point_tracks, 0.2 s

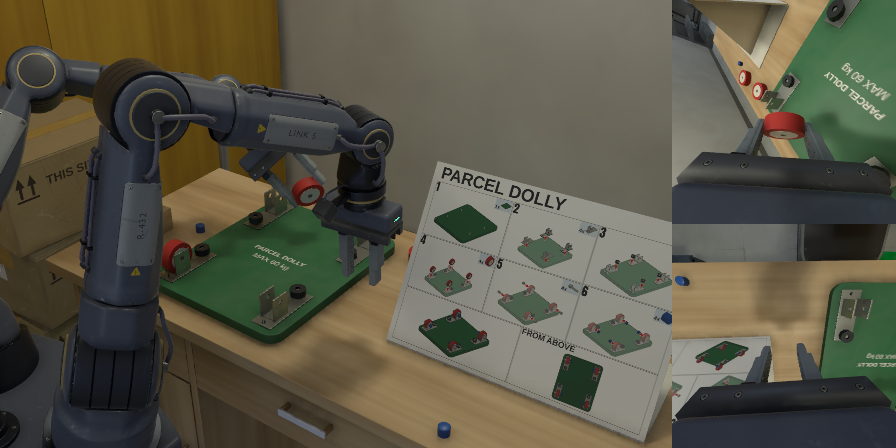R 38 71 1208, 1 87 50, -85 -25 46, 36. L -53 -63 1466, 67 73 12, -72 61 32, 54. Base. Camera 1550, -2 -87 -50
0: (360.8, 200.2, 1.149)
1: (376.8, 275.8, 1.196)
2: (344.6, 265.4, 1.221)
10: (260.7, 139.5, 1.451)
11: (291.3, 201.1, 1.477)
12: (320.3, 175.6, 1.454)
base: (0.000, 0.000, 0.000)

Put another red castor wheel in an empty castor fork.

0: (360.8, 200.2, 1.149)
1: (376.9, 275.8, 1.196)
2: (344.7, 265.4, 1.221)
10: (248.2, 128.8, 1.481)
11: (279.2, 188.9, 1.492)
12: (304.9, 165.6, 1.493)
